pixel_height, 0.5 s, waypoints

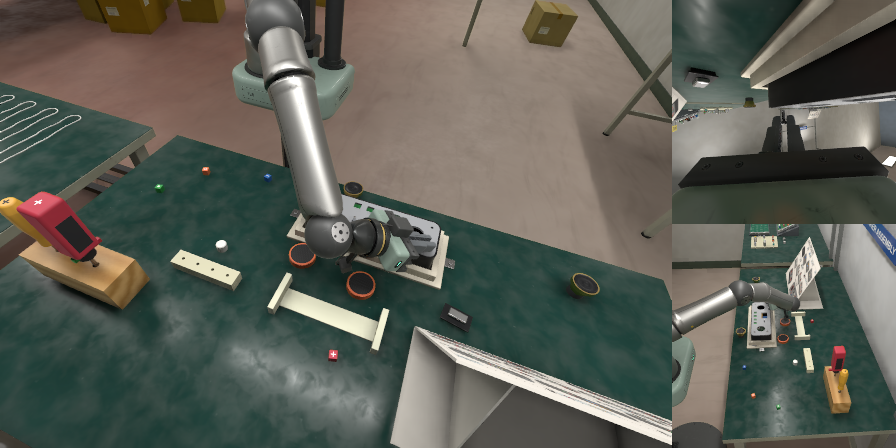R 209 472 368, 88 40 27, -30 3 95, 8. Base. Camera 550, 5 76 65, 100 -6 0

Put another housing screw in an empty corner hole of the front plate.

R425244070500500500492 B500500500
